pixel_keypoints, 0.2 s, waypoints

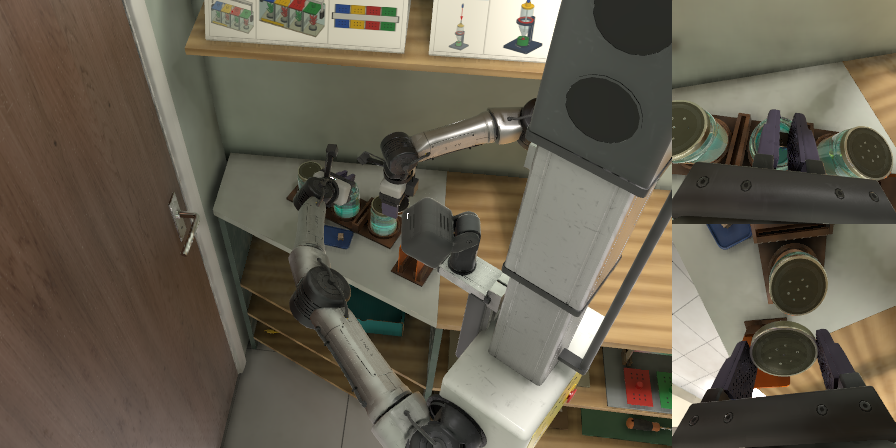R 149 -55 1774, 3 61 79, 46 -71 53, 65. L 27 -114 1863, 48 -29 83, 85 41 -34, 12. Base. Camera 1540, -3 -61 -79

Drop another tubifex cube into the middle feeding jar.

R561416500553481502565449498 L487450500521441496497424503 B500500500
